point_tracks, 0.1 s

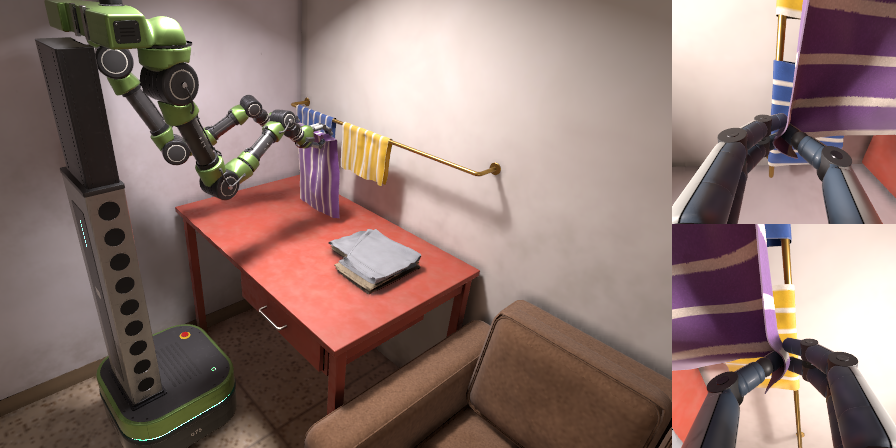R -33 -359 1865, 76 -18 62, 12 -90 -41, 0, tips 0 -5 141, 12 7 145, -12 7 144. L -178 -448 2018, 77 -18 62, -12 90 41, 0, tips 0 3 146, 12 -4 147, -12 -4 147. Base. Camera 1747, 4 -88 -47
0: (302.8, 136.0, 1.791)
1: (326.5, 136.5, 1.869)
2: (327.1, 131.6, 1.861)
3: (0.000, -0.005, 0.141)
4: (0.012, 0.007, 0.145)
5: (-0.012, 0.007, 0.144)
10: (270.8, 121.7, 1.944)
11: (294.0, 122.8, 2.023)
12: (294.4, 118.3, 2.014)
13: (0.000, 0.003, 0.146)
14: (0.012, -0.004, 0.147)
15: (-0.012, -0.004, 0.147)
base: (0.000, 0.000, 0.000)

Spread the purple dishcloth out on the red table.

0: (298.8, 143.0, 1.790)
1: (322.3, 144.9, 1.871)
2: (323.1, 140.1, 1.864)
3: (0.000, 0.010, 0.133)
4: (0.012, -0.007, 0.139)
5: (-0.012, -0.005, 0.139)
10: (267.1, 128.1, 1.944)
11: (290.0, 130.6, 2.025)
12: (290.6, 126.1, 2.018)
13: (0.000, -0.022, 0.130)
14: (0.012, 0.016, 0.136)
15: (-0.012, 0.015, 0.136)
